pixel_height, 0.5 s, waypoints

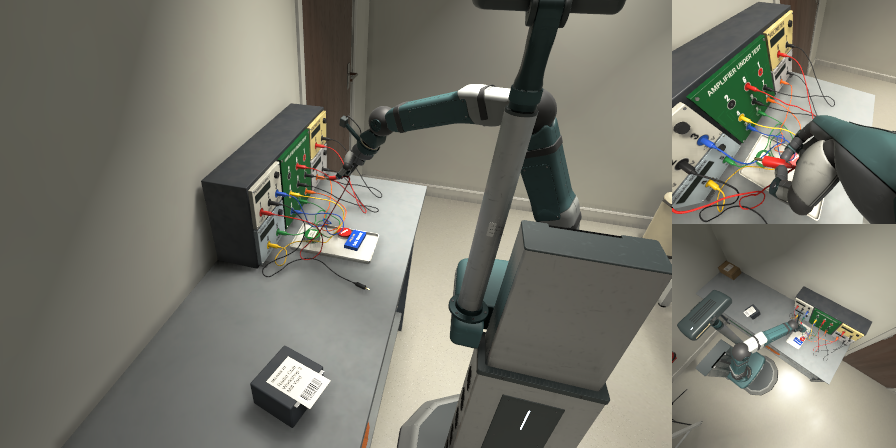R 4 605 1072, -61 74 -29, 17 48 86, 1, tips 17 34 106, 18 57 109, 6 45 63. Base. Camera 857, 0 58 81, 100 0 0

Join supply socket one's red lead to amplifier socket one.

R336179252500500500499t501505498i501494497m500500500 B633499492
